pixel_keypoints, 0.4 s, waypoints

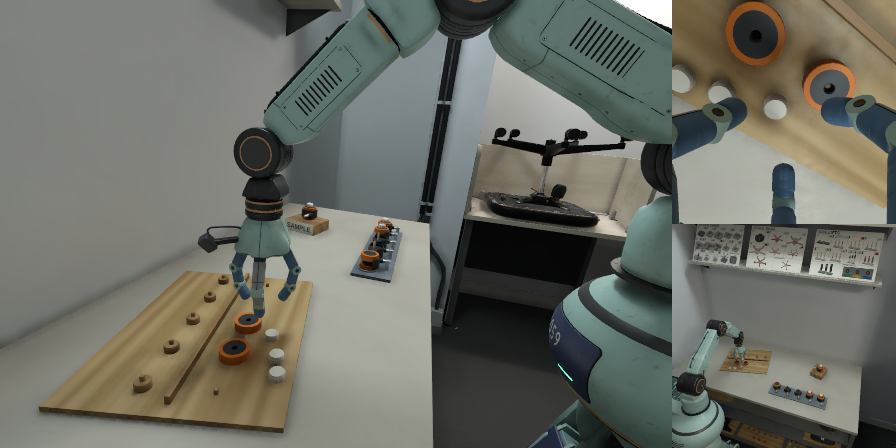R -128 129 578, -8 96 28, -6 -29 96, 58, tips 0 -37 146, 32 19 146, -32 18 146. Base. Camera 391, 9 -95 -29

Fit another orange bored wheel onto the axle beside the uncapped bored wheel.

R398527406394651410404615413t500501500i500500500m500500500 B500500500
